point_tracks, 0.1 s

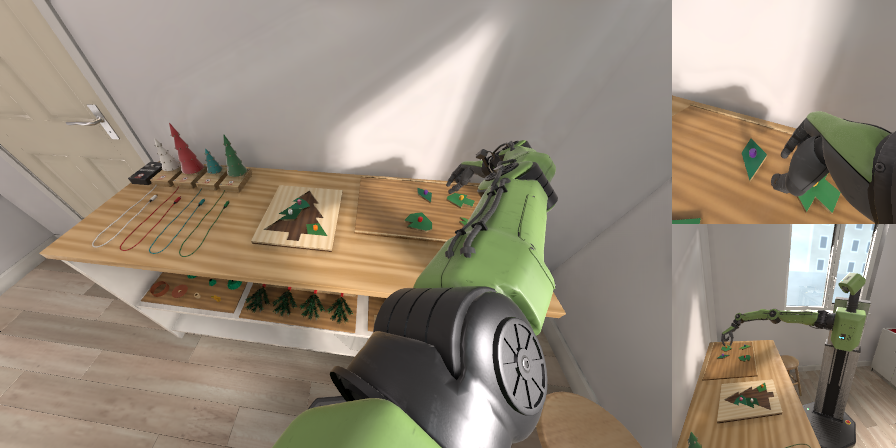R 410 -133 800, -41 62 67, 18 -67 72, 15, tips 15 26 124, 15 68 125, 6 43 74, -10 40 66. Base. Head -49 46. Camera 563, 0 -70 -72
0: (477.7, 158.6, 0.719)
1: (450.6, 188.6, 0.788)
2: (448.7, 183.2, 0.813)
3: (0.015, 0.026, 0.124)
4: (0.015, 0.068, 0.125)
5: (0.006, 0.043, 0.074)
6: (-0.010, 0.040, 0.066)
base: (0.000, 0.000, 0.000)
head: (-0.849, 0.799)

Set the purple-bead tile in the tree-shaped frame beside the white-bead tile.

0: (479.2, 158.7, 0.717)
1: (451.7, 188.7, 0.785)
2: (449.8, 183.3, 0.810)
base: (0.011, 0.000, -0.003)
